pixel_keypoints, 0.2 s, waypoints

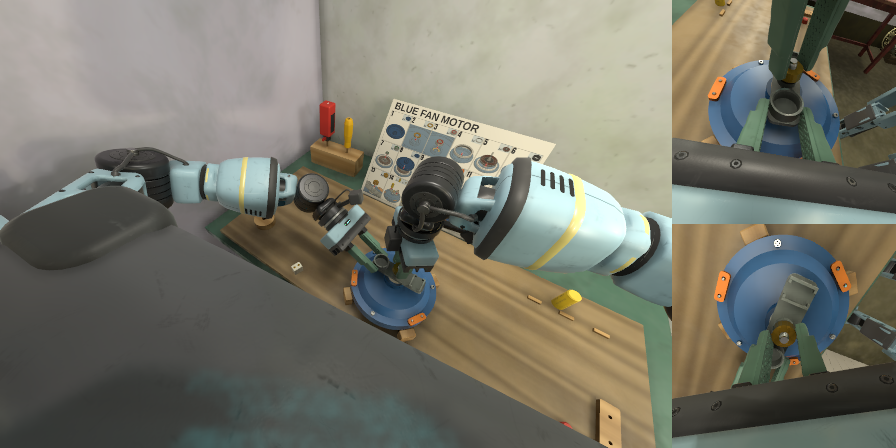R 133 86 494, -1 65 76, 3 76 -64, 27. L 90 81 535, 70 71 2, -60 61 -52, 33. Base. Camera 576, 0 -64 -77

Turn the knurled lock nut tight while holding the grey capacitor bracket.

R578506499569553486558569513 L502496499534563504544542497 B500500500
